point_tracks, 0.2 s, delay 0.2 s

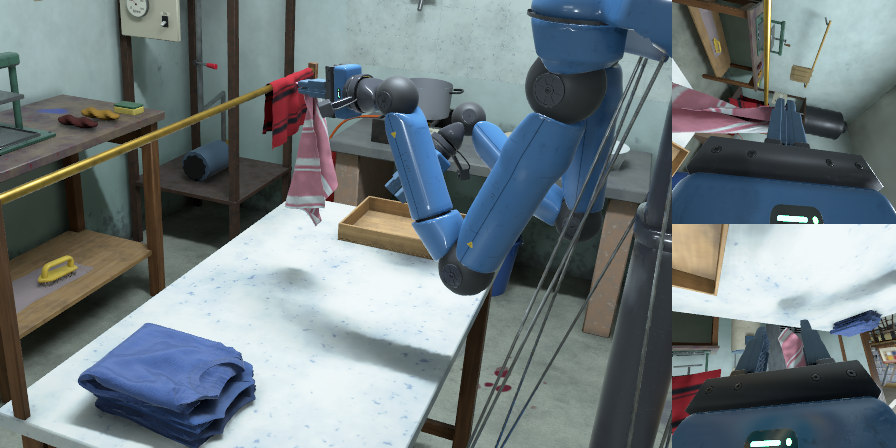R 137 -73 1661, -70 71 7, 33 41 -85, 46. L -56 -266 1445, -73 -20 65, -3 -94 -33, 2. Base. Camera 759, 5 -92 -39
0: (434.6, 151.5, 1.652)
1: (390.6, 184.7, 1.688)
2: (402.4, 195.8, 1.633)
10: (352.3, 91.3, 1.367)
11: (306.0, 80.1, 1.441)
12: (306.5, 91.5, 1.449)
base: (0.000, 0.000, 0.000)

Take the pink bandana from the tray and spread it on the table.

0: (420.2, 149.4, 1.654)
1: (371.4, 177.3, 1.664)
2: (386.3, 187.8, 1.612)
10: (346.3, 94.8, 1.352)
11: (306.2, 82.2, 1.437)
12: (306.4, 92.6, 1.443)
base: (0.000, 0.000, 0.001)
